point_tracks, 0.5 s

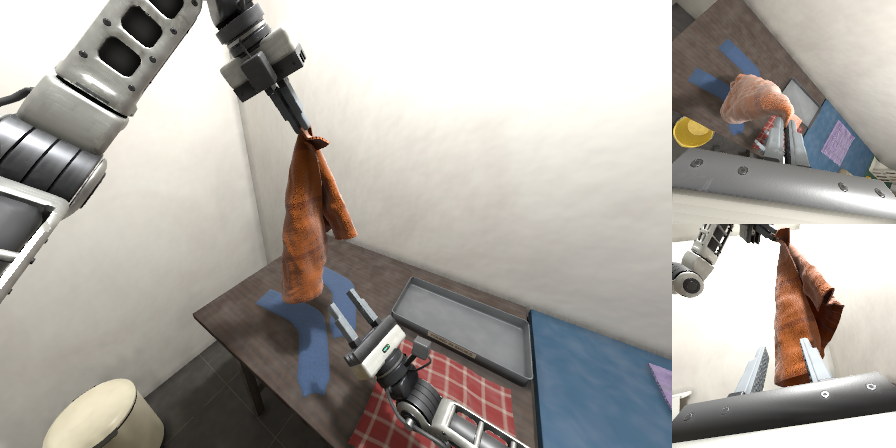R 15 157 448, -61 -73 31, 71 -33 62, 44. L -63 -176 392, 43 59 68, 90 -27 -33, 4. Base. Head 12 28. Camera 1384, 0 -88 -47
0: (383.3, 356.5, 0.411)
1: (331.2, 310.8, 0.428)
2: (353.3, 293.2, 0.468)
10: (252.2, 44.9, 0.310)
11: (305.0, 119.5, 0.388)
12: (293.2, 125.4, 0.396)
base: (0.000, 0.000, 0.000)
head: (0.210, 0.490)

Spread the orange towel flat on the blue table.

0: (383.7, 337.1, 0.438)
1: (336.0, 294.6, 0.444)
2: (354.7, 278.9, 0.484)
10: (252.1, 44.8, 0.310)
11: (303.9, 120.0, 0.389)
12: (294.3, 124.8, 0.396)
